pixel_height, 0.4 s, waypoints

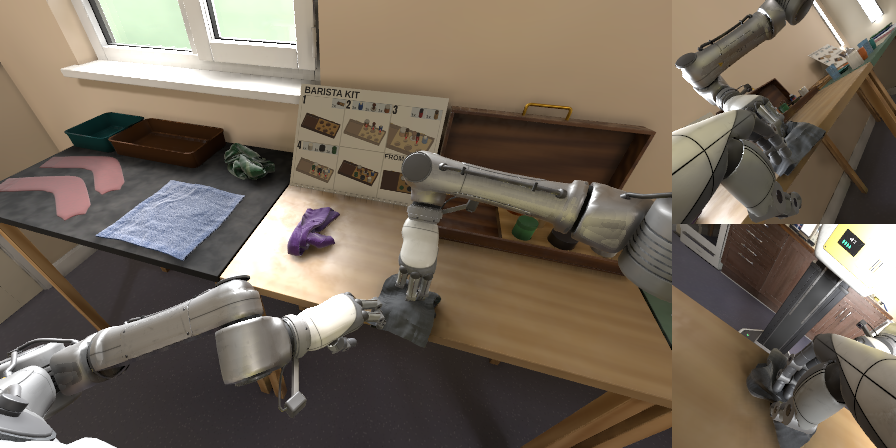R 166 519 383, 0 100 0, -30 0 -95, 12, tips 16 36 134, 26 64 135, 7 65 135, -11 44 70. L 52 534 293, 43 86 28, -72 52 -46, 45, tips 14 -20 134, 25 -82 135, 7 -82 136, -11 -43 71. Base. Head 17 41. Camera 548, 0 66 75, 100 0 0

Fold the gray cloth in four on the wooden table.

R415287029500500500506t499497500i500504500m500503500r500500500 L363331015500500500501t500500500i500500500m500500500r500500500 B500500500
